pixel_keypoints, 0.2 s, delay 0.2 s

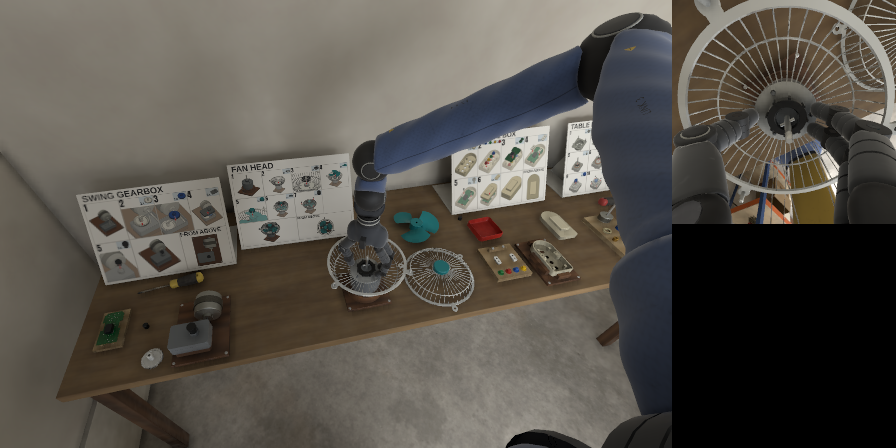R 87 120 954, 2 71 70, 93 24 -27, 67, tips 0 -45 177, 15 44 178, -15 44 179. Base. Camera 887, 0 -71 -71

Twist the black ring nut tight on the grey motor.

R531519497517567474539552523i500500500m500500500
